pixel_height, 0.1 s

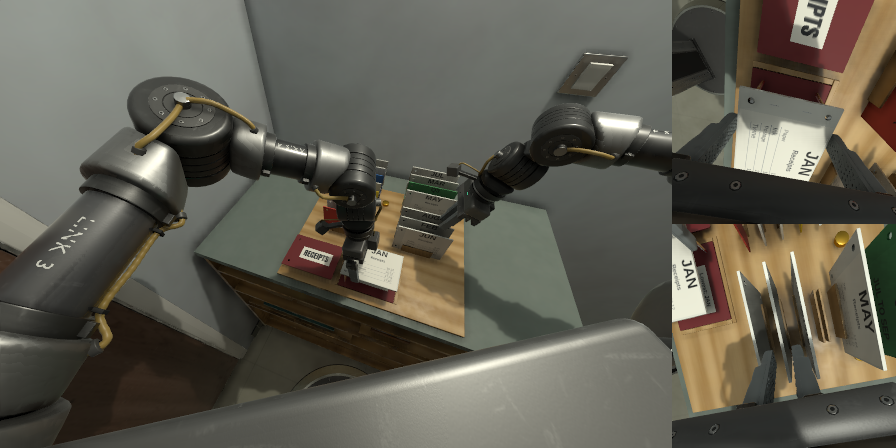R 298 472 389, -29 95 10, 33 0 94, 20. L 66 522 300, 13 99 -4, 34 -1 94, 104. Base. Camera 611, 0 78 63, 100 0 0

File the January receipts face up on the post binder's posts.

R443223130500500500500 L359262069500500500490 B500500500
